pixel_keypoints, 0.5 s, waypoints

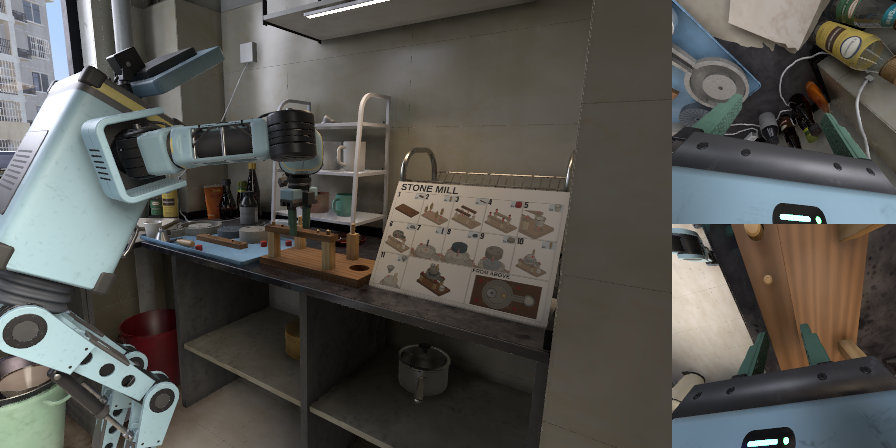R -105 17 1158, -1 98 19, 59 -15 80, 45. L -705 -255 1696, 17 82 55, -14 -53 84, 110. Base. Camera 363, 1 -98 -19

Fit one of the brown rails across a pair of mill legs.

R463436497 L323370500 B500500500
